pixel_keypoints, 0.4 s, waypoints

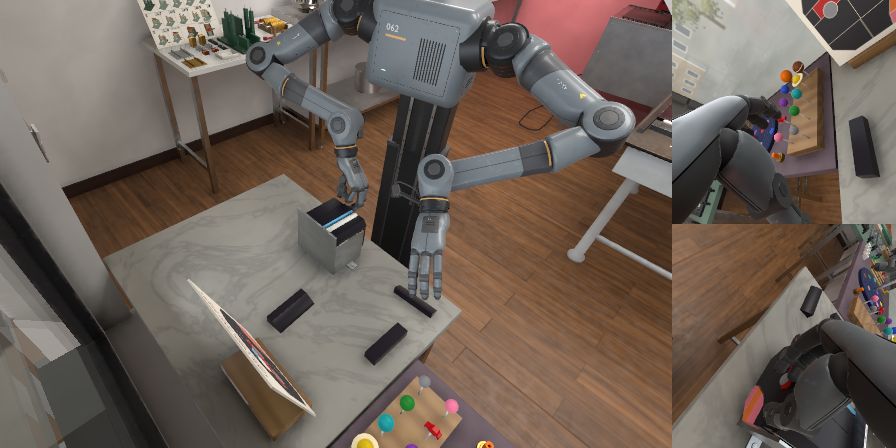R 31 -72 1127, -35 68 65, 64 67 -36, 36, tips 17 21 123, 26 73 124, 6 73 124, -13 40 66. L 194 109 846, 14 86 49, 32 -51 80, 96, tips 17 26 116, 30 -118 116, 6 -120 116, -19 -120 113. Base. Camera 854, 6 -72 -69

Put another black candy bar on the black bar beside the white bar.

R527411499505449499518468499t500500500i500500500m500499500r500500499 L585503500t500499500i500500500m500500500r500500501 B500500500
